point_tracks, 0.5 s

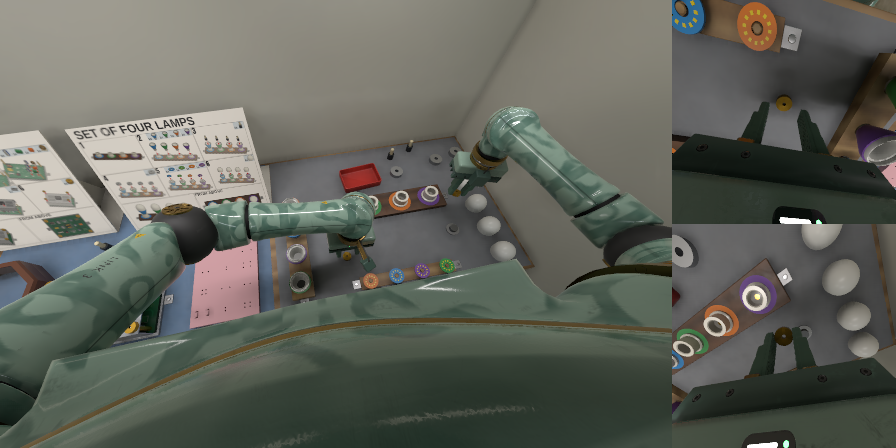R 343 -95 630, -1 45 89, 99 12 -6, 24. L 33 77 629, -1 46 89, -98 15 -9, 41. Base. Camera 629, 0 -45 -89
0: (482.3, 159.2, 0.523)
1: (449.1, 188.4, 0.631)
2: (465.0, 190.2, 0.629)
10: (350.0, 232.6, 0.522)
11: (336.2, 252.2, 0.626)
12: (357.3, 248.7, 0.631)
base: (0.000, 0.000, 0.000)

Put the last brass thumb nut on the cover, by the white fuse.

0: (482.2, 159.1, 0.523)
1: (451.0, 188.6, 0.631)
2: (462.9, 190.0, 0.629)
10: (349.7, 234.7, 0.532)
11: (336.3, 254.1, 0.636)
12: (357.0, 250.0, 0.642)
